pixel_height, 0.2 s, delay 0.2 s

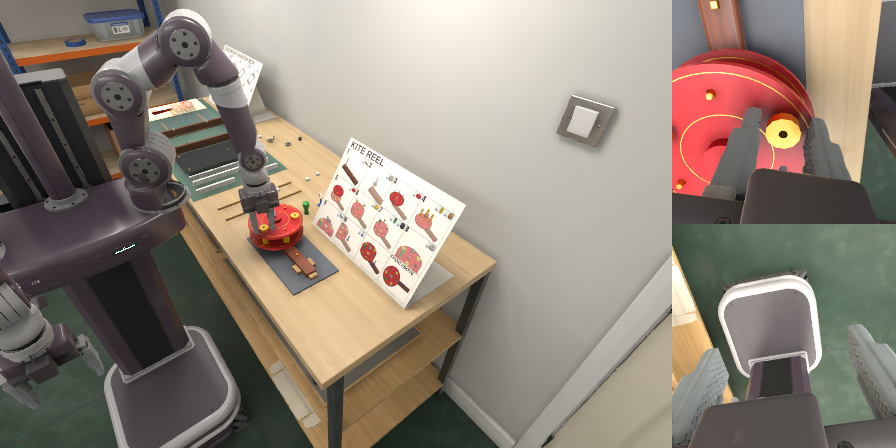R -494 656 334, 0 100 0, -80 0 -60, 94. L -199 653 782, 1 100 0, -93 1 -36, 35. Base. Camera 755, 0 64 77, 100 0 0

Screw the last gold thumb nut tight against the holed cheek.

R066381100 L263225102499396500500 B500500500
